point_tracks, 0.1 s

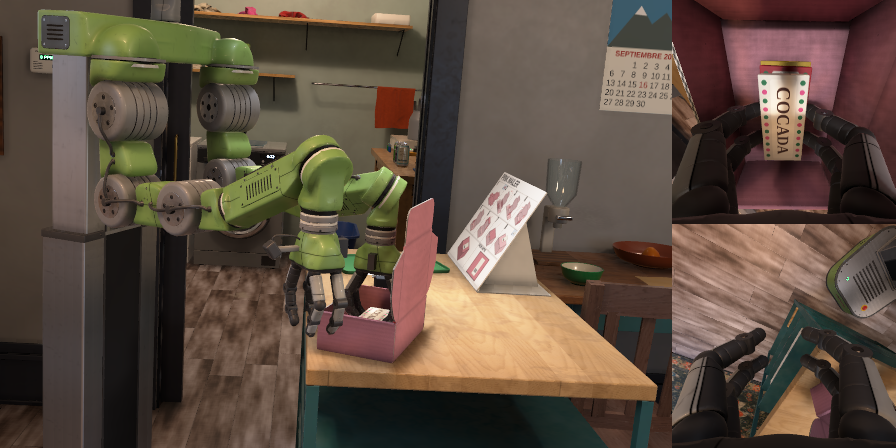R -37 156 1272, -6 98 19, -49 -20 85, 39, tips 18 -28 146, 18 28 147, -18 28 147, -18 -28 147. L 76 183 1583, -7 98 18, 93 13 -34, 44, tips 18 29 147, 18 -31 147, -18 -31 147, -18 29 146. Base. Camera 1364, 6 -98 -18
0: (316.2, 247.5, 1.249)
1: (320.5, 325.9, 1.247)
2: (303.3, 314.8, 1.297)
3: (0.018, -0.028, 0.146)
4: (0.018, 0.028, 0.147)
5: (-0.018, 0.028, 0.147)
6: (-0.018, -0.028, 0.147)
10: (377.9, 255.9, 1.561)
11: (388.5, 317.0, 1.572)
12: (358.2, 311.7, 1.594)
13: (0.018, 0.029, 0.147)
14: (0.018, -0.031, 0.147)
15: (-0.018, -0.031, 0.147)
16: (-0.018, 0.029, 0.146)
base: (0.000, 0.000, 0.000)

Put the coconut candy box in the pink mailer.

0: (316.2, 247.5, 1.249)
1: (320.1, 325.7, 1.247)
2: (303.6, 314.9, 1.296)
3: (0.018, -0.026, 0.146)
4: (0.018, 0.025, 0.147)
5: (-0.018, 0.025, 0.147)
6: (-0.018, -0.025, 0.147)
10: (378.0, 255.7, 1.562)
11: (385.1, 316.2, 1.575)
12: (361.8, 312.1, 1.592)
13: (0.018, 0.020, 0.144)
14: (0.018, -0.018, 0.144)
15: (-0.018, -0.018, 0.144)
16: (-0.018, 0.017, 0.143)
